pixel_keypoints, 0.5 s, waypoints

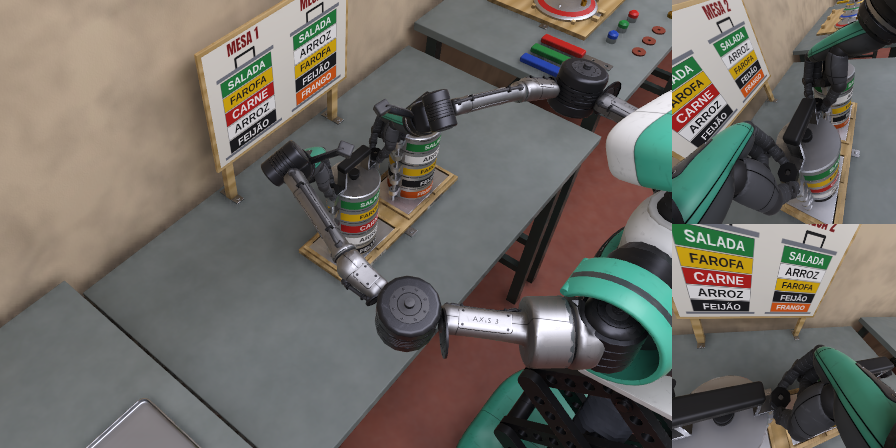R 84 -151 1388, -34 67 66, -23 -74 64, 9, tips 10 30 123, 17 63 125, 7 45 63, -10 43 56, -22 41 51. L -10 -71 1321, 34 59 73, 4 77 -64, 10, tips 16 -29 124, 15 -63 125, 6 -45 63, -10 -43 56, -22 -42 51. Base. Camera 1201, 0 -65 -76

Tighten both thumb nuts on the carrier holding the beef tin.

R563325499540396503538386499t520539481i507463481m500500500r500500499l501500501 L472384500494450502494439497t498461481i508539478m500500500r500501499l500500500 B500500500
